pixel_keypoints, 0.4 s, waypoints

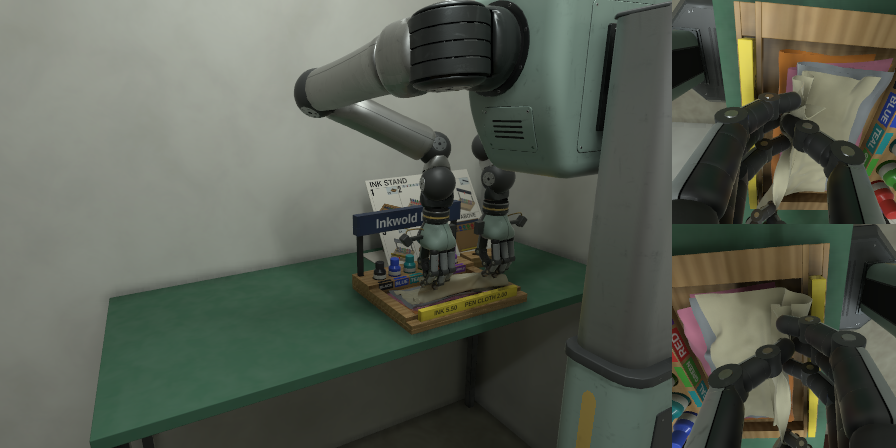R 388 113 1067, 2 96 28, 42 24 -87, 0, tips 0 1 141, 23 3 144, 0 15 148, -23 4 144. L 228 134 1001, 2 96 28, -42 -25 87, 0, tips 0 7 145, 23 5 144, 0 -9 149, -23 1 144. Base. Camera 490, -3 -96 -26

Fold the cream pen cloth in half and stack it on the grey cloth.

R652498513643563517649567518t500507496i500501500m500488496r500499500 L592512517586579521592584522t500485492i500501499m500515494r500502499 B500500500
